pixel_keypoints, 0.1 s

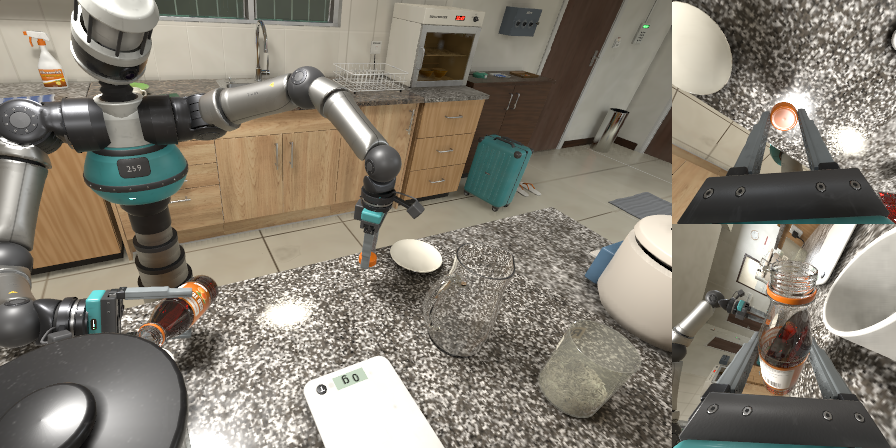R -260 153 612, 93 2 35, -10 97 20, 64. L 73 74 806, -7 83 56, -35 50 -79, 39. Camera 599, 8 -82 -57

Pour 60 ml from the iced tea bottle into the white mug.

R268637500349599500348661499 L538480500527557503534537497
